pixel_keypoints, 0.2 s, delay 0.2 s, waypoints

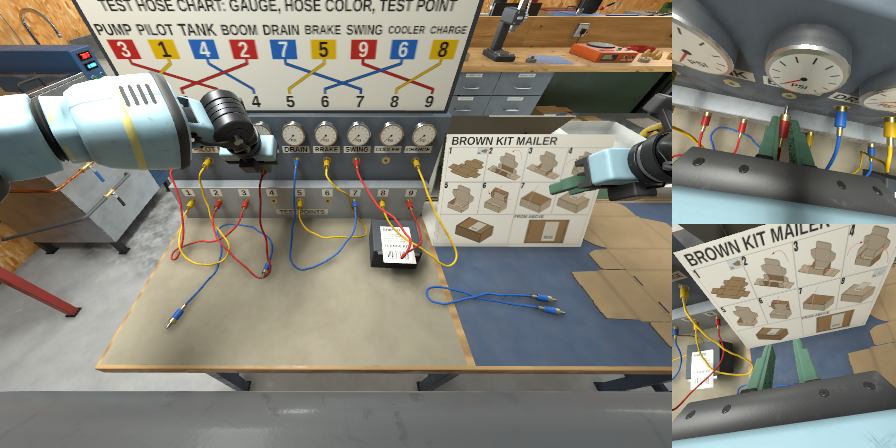R 439 -68 457, 0 14 99, 100 0 0, 27. L -185 -145 615, 0 15 99, 100 1 0, 14. Base. Head 0 47. Camera 549, 0 -68 -73

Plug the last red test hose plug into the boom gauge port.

R809409500 L411379512432413509424412510 B500500500 E500496
